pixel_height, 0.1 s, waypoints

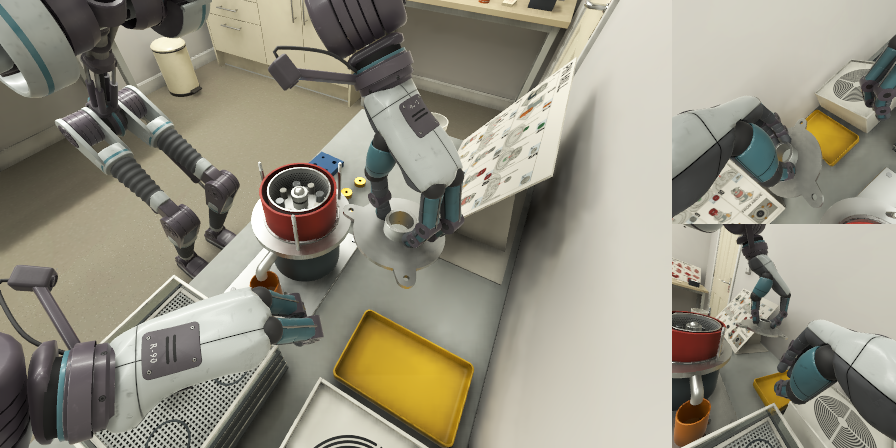R -62 360 135, 36 87 32, 89 -43 16, 15, tips 21 40 153, 30 76 154, 6 75 154. L 89 319 268, 1 100 -1, -71 1 71, 33, tips 21 -30 153, 34 -83 154, 9 -85 154. Base. Camera 540, 0 77 63, 100 -1 0

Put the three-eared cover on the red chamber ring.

R280327181500501501501t499500499i500500500m500500500 L358180269500500501485t502477494i498511497m500511497 B500500500
